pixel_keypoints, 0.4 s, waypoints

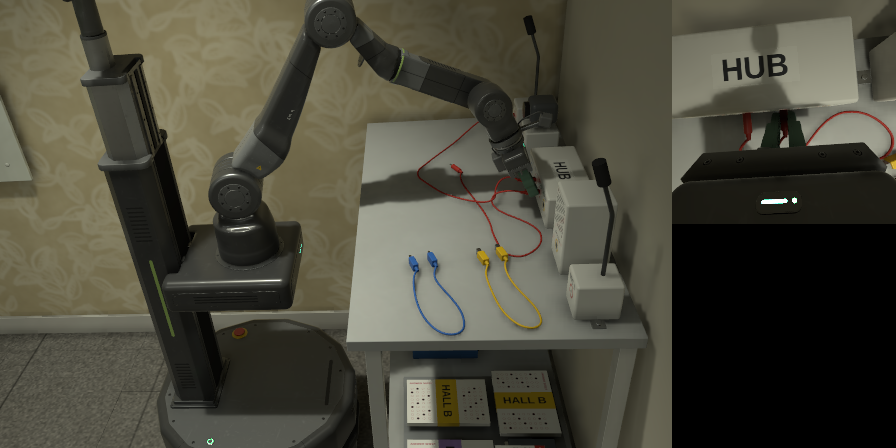R 427 -78 1479, 51 74 44, -9 56 -83, 10. Base. Camera 843, -9 -83 -55

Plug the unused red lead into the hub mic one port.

R671381500691437505694455494
